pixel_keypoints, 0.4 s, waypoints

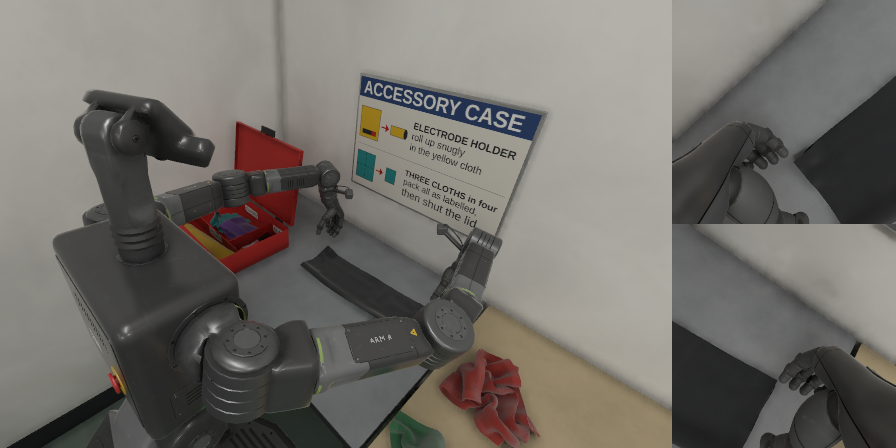R 288 203 925, -52 80 28, 51 3 86, 59, tips 15 10 124, 21 84 126, 4 84 125, -13 84 122, -28 87 110. L -34 30 1164, -41 90 18, -61 -11 -79, 64, tips 15 -7 124, 21 -86 125, 4 -87 125, -13 -88 122, -27 -89 109. Base. Camera 1559, 5 -83 -55

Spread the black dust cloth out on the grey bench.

R623546346585600395597576402t500500500i500500500m500500500r500500500l500499500 L502447412478493440502496433t500501500i500498500m500499500r500499500l500498500 B500500500
